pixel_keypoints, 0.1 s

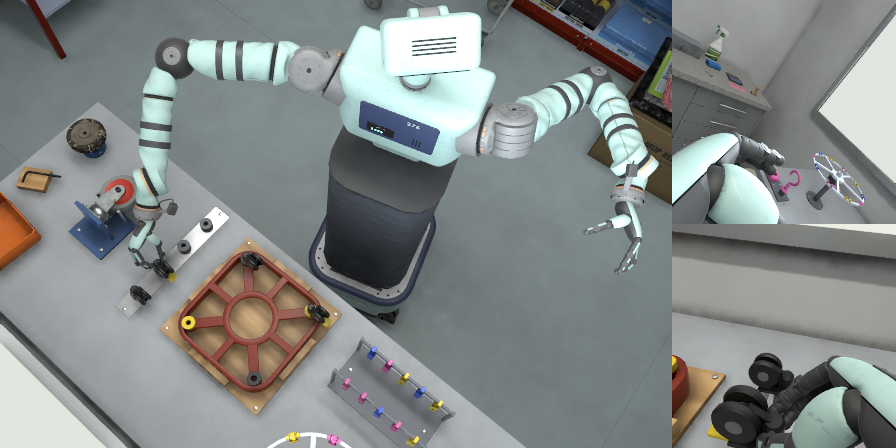R -436 93 1459, 36 75 56, -76 58 -29, 13, tips 13 25 105, 18 51 106, 4 52 105. L 551 54 1231, -80 60 -9, -60 -78 17, 81, tips 13 10 103, 18 -89 104, 3 -89 105. Base. Camera 2313, 4 -40 -92

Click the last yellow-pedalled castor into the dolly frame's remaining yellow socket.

R291496476323549476315556478t501508498i499495499m500497500 L809486500 B500500500
